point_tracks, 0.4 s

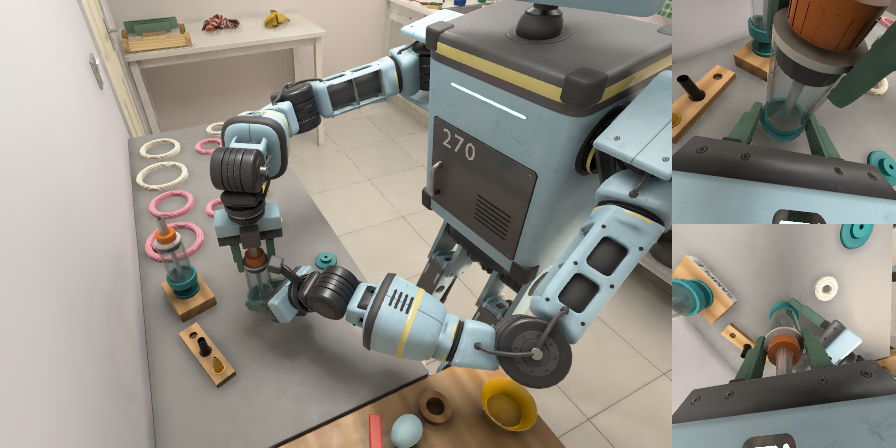R -154 74 749, 0 77 64, 97 -16 19, 48. L -152 146 807, -71 14 69, 53 -55 65, 60. Base. Camera 699, 0 -76 -65
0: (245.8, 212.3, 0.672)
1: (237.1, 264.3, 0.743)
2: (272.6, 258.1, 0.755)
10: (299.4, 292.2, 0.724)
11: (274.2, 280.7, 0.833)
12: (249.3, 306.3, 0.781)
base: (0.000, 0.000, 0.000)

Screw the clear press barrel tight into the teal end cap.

0: (245.7, 212.0, 0.671)
1: (238.3, 263.6, 0.743)
2: (271.0, 258.4, 0.753)
10: (300.2, 292.0, 0.725)
11: (277.0, 278.0, 0.839)
12: (246.6, 310.4, 0.774)
